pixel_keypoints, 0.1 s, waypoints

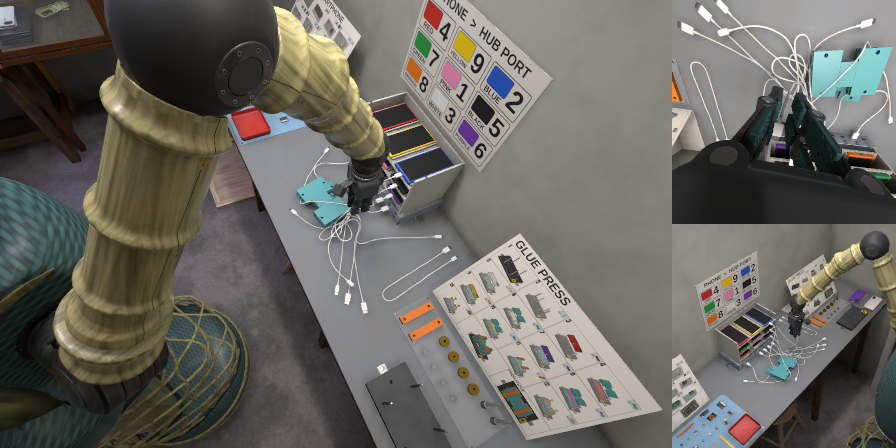R 60 -53 901, -4 47 88, -31 -85 43, 15. Base. Camera 943, 10 -48 -87

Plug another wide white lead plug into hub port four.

R505393552503439550501430542 B500500500
